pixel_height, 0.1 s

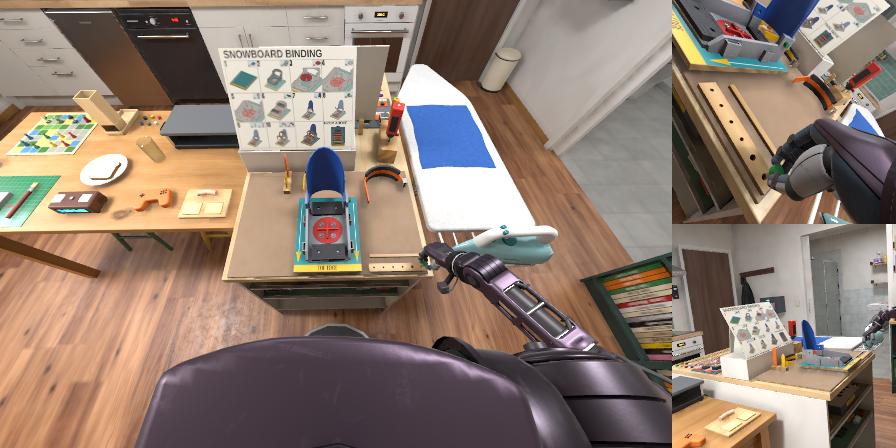R 268 640 234, 0 100 0, -36 0 93, 8, tips 13 28 105, 20 49 106, 5 48 106, -8 34 49, -18 33 44. Base. Head 2 60. Camera 695, 0 87 50, 100 0 0

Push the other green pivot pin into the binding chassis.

R432261078498497497492t500512496i499495498m500493497r500501499l500501499 B500500500 E500500
